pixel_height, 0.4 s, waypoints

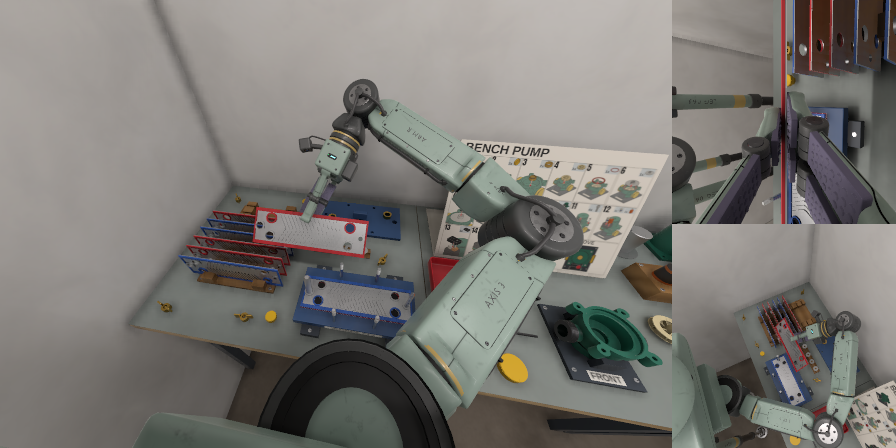R -57 333 330, -45 66 -60, 12 71 69, 3. Base. Camera 517, 0 74 67, 100 0 0

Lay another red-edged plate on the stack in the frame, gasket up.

R344246153448500508497 B499500500
